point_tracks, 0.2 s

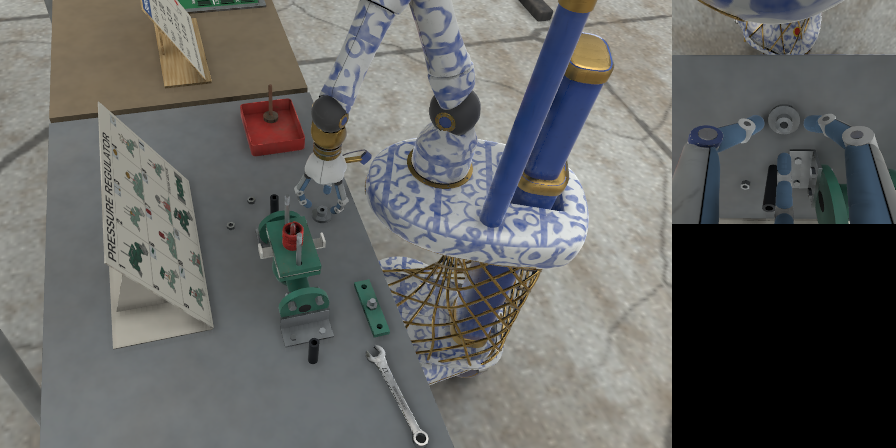R -29 -56 1378, -7 65 76, -24 73 -64, 53, tips 0 -34 147, 29 17 147, -30 18 147. Base. Camera 1063, 7 -65 -76
0: (325.3, 160.6, 1.287)
1: (326.3, 187.7, 1.401)
2: (318.1, 210.0, 1.355)
3: (0.000, -0.034, 0.147)
4: (0.029, 0.017, 0.147)
5: (-0.030, 0.018, 0.147)
base: (0.000, 0.000, 0.000)

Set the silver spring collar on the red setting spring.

0: (324.8, 163.0, 1.294)
1: (325.6, 191.6, 1.405)
2: (318.5, 211.0, 1.363)
3: (0.000, -0.029, 0.147)
4: (0.025, 0.014, 0.147)
5: (-0.026, 0.015, 0.147)
